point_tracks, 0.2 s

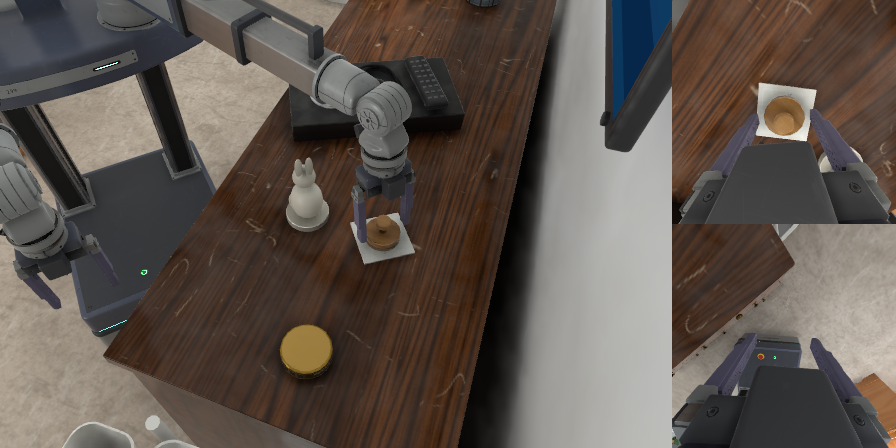R -405 106 813, 0 60 80, -89 36 -27, 80. L 84 3 886, 7 70 71, -89 36 -27, 75. Camera 747, 0 -61 -80
0: (49.4, 246.3, 0.717)
1: (114.6, 276.6, 0.826)
2: (50.6, 301.3, 0.799)
10: (382.9, 172.3, 0.800)
11: (358.9, 235.0, 0.873)
12: (406.1, 215.2, 0.899)

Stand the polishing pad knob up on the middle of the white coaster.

0: (49.6, 246.4, 0.717)
1: (114.8, 276.7, 0.826)
2: (50.8, 301.4, 0.799)
10: (382.8, 172.3, 0.800)
11: (357.7, 235.5, 0.872)
12: (407.1, 214.8, 0.899)
